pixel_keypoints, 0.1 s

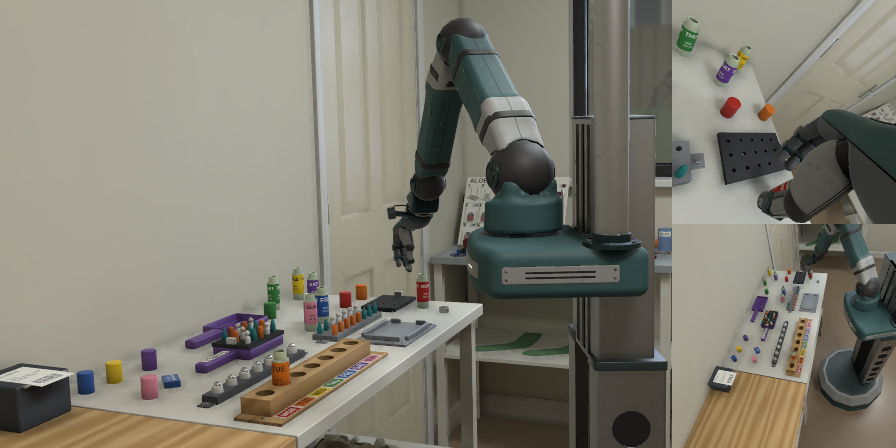R 164 95 2163, 2 98 19, -27 -17 95, 37, tips 15 20 124, 21 73 125, 4 73 125. Base. Camera 487, -4 -99 -12

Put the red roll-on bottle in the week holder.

R579482517583558515575550518t500500500i500500500m500500500
